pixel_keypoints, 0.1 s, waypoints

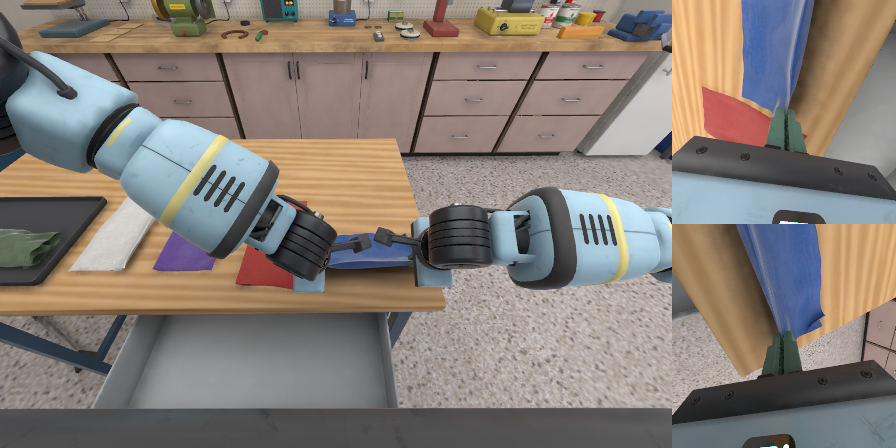R 160 74 529, 2 27 96, 1 -96 27, 3. L -42 83 525, 0 27 96, -1 96 -27, 2. Base. Head 0 49. Camera 1356, 0 -66 -75

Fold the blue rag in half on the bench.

R599548488578573487577551492 L471561485478575491479562488 B500500500
